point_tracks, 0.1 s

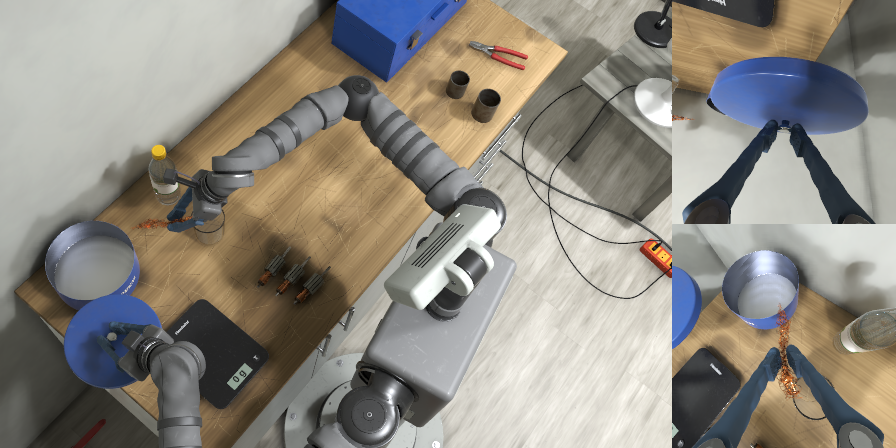R -357 -5 1663, -61 41 68, -13 -90 42, 9. L -461 230 1531, -70 -13 70, -54 73 -41, 20. Camera 1688, 10 -43 -90
0: (200.8, 197.9, 1.581)
1: (175.0, 226.8, 1.657)
2: (174.5, 215.2, 1.669)
10: (140.6, 349.3, 1.447)
11: (103.9, 342.5, 1.523)
12: (116.8, 327.2, 1.539)

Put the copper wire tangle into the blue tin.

0: (169.8, 206.9, 1.566)
1: (144.4, 233.9, 1.643)
2: (144.4, 223.9, 1.653)
10: (140.3, 349.5, 1.446)
11: (107.0, 338.7, 1.526)
12: (113.5, 330.9, 1.534)
